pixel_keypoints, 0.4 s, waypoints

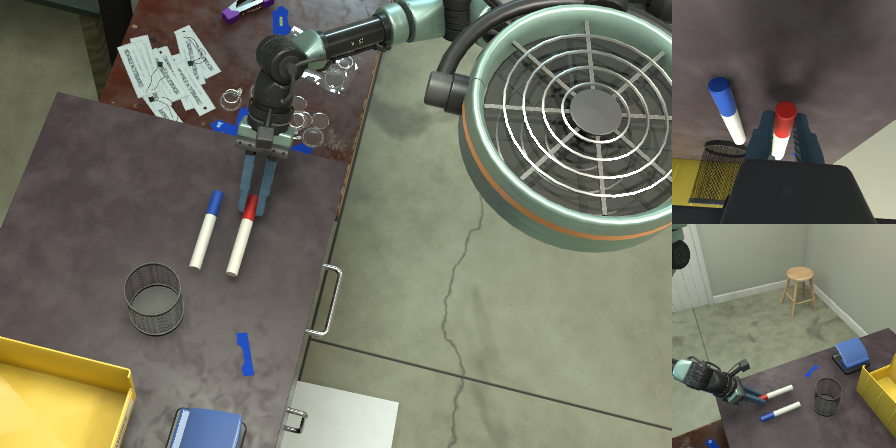R -132 -30 1544, -21 86 46, 97 24 0, 17. Camera 1434, 9 -41 -91

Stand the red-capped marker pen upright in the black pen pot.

R419357425395451441415453447
